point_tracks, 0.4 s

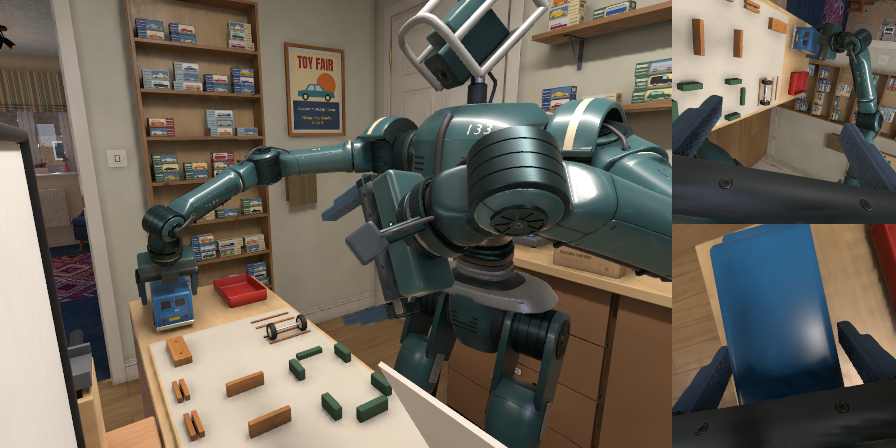R -387 162 881, -20 78 59, 88 -12 46, 96. L 10 44 423, -56 36 75, -20 -93 29, 110. Base. Camera 390, -2 -98 -21
0: (165.5, 254.8, 0.810)
1: (141.0, 297.9, 0.855)
2: (195.0, 287.6, 0.908)
10: (421.9, 225.1, 0.333)
11: (332.0, 209.1, 0.442)
12: (356.5, 321.5, 0.404)
base: (0.000, 0.000, 0.000)

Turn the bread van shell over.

0: (165.4, 255.1, 0.811)
1: (150.7, 296.2, 0.865)
2: (186.0, 289.5, 0.899)
